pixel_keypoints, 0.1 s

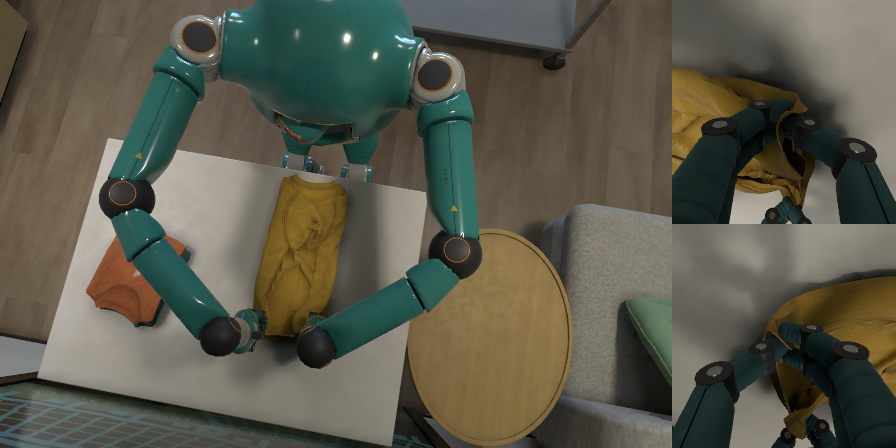R -179 238 1091, 12 16 98, 18 -98 13, 0, tips 0 -4 145, 12 4 147, -12 5 147. L -48 245 1093, -5 10 99, -17 98 -11, 0, tips 0 7 145, 12 -1 146, -12 -7 147. Base. Camera 1179, -1 -21 -98

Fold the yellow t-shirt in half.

R404658498420663498422644499t500531479i500474485m500474485 L478668498t500469479i500524485m500528484
